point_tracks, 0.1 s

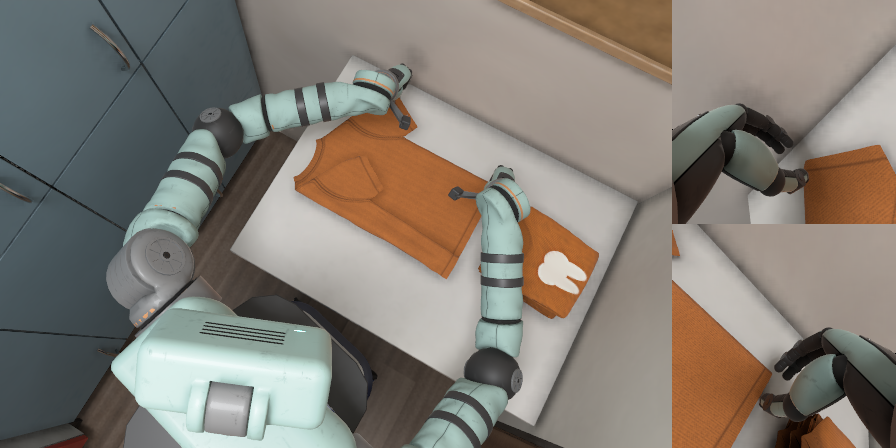R 316 -66 1125, -4 29 96, 52 -81 27, 28, tips 13 20 104, 18 60 105, 3 60 105. L 131 -283 1179, 3 18 98, -52 85 -13, 29, tips 13 -20 104, 18 -60 105, 4 -63 105. Base. Camera 1146, 0 -23 -97
0: (508.2, 168.4, 1.010)
1: (483.2, 200.3, 1.119)
2: (493.4, 181.8, 1.132)
3: (0.013, 0.020, 0.104)
4: (0.018, 0.060, 0.105)
5: (0.003, 0.060, 0.105)
10: (400.5, 66.3, 1.061)
11: (390.1, 101.0, 1.176)
12: (401.5, 82.5, 1.182)
13: (0.013, -0.020, 0.104)
14: (0.018, -0.060, 0.105)
15: (0.004, -0.063, 0.105)
base: (0.000, 0.000, 0.000)

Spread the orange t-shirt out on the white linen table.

0: (505.4, 167.9, 1.026)
1: (482.1, 197.7, 1.137)
2: (492.7, 178.4, 1.148)
3: (0.013, 0.018, 0.104)
4: (0.018, 0.061, 0.105)
10: (399.2, 66.8, 1.077)
11: (388.7, 101.1, 1.191)
12: (397.7, 86.4, 1.198)
13: (0.013, -0.031, 0.101)
14: (0.018, -0.052, 0.103)
15: (0.004, -0.058, 0.104)
